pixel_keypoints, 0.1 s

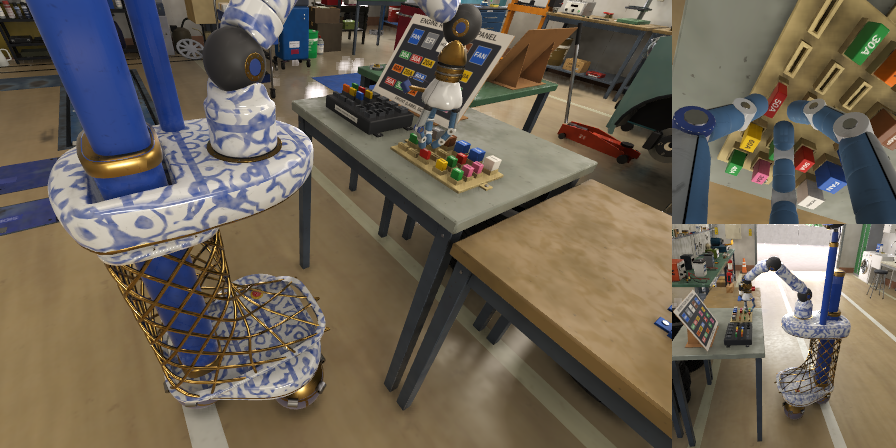R 237 -209 815, -7 77 63, 84 -29 45, 16, tips 0 -23 147, 10 6 147, -11 6 147. Base. Camera 1254, 7 -77 -63

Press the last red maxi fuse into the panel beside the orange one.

R604312512584386509596381513t500500500i500500500m500500500 B500500500
